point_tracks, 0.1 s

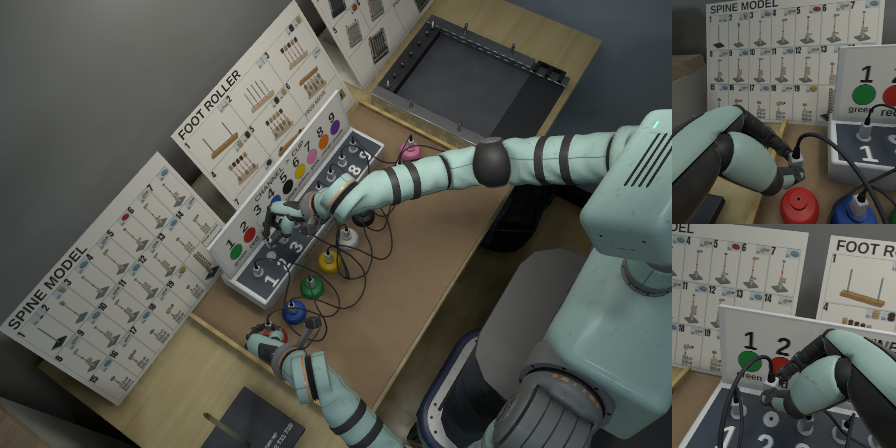R -130 31 1252, -40 76 52, -72 -61 34, 2, tips 15 28 105, 15 47 106, 6 38 53. L -130 199 1202, 3 -23 97, 100 0 -3, 1, tips 13 -29 104, 14 -48 105, 5 -38 53. Base. Camera 1273, -5 -44 -90
0: (291.4, 191.2, 1.190)
1: (273.2, 241.7, 1.248)
2: (265.9, 235.0, 1.256)
3: (0.015, 0.028, 0.105)
4: (0.015, 0.047, 0.106)
5: (0.006, 0.038, 0.053)
10: (257.4, 354.2, 1.086)
11: (272.5, 326.9, 1.202)
12: (261.5, 326.8, 1.203)
13: (0.013, -0.029, 0.104)
14: (0.014, -0.048, 0.105)
15: (0.005, -0.038, 0.053)
base: (0.000, 0.000, 0.000)

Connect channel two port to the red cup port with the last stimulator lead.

0: (292.9, 193.0, 1.212)
1: (270.7, 243.1, 1.263)
2: (264.1, 236.9, 1.270)
3: (0.019, 0.046, 0.098)
4: (0.016, 0.029, 0.098)
10: (257.9, 360.1, 1.097)
11: (272.2, 327.8, 1.210)
12: (261.9, 328.1, 1.211)
13: (0.015, -0.039, 0.101)
14: (0.015, -0.037, 0.101)
15: (0.005, -0.038, 0.054)
